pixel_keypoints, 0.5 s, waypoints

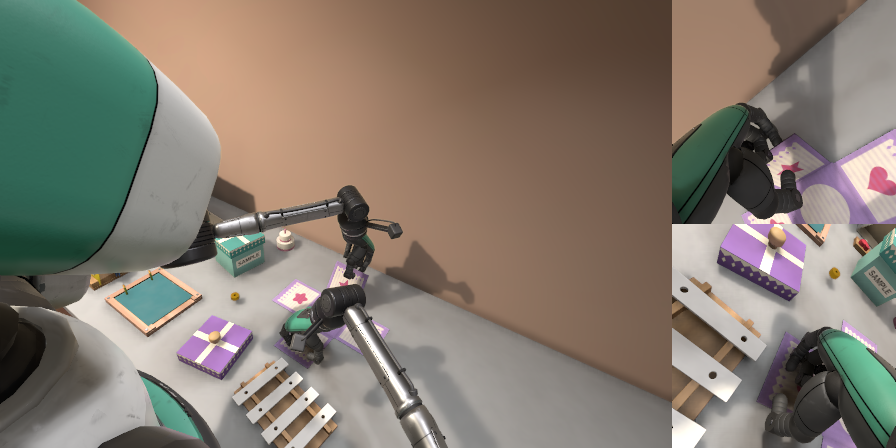R -71 286 705, 5 88 47, -80 -25 54, 17, tips 17 25 106, 17 69 107, 6 44 75, -10 40 66, -22 40 59. L 47 135 811, -27 93 24, -49 8 -87, 17, tips 17 -24 106, 17 -69 108, 6 -43 74, -10 -40 66, -21 -39 60. Base. Camera 628, 6 -84 -54

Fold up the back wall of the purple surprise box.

R461635509475703503461690509t500500500i497512505m500500500r500500500l500499500 L518530450496603424501601420t500500500i499500500m500500501r500501499l500500500 B500500500
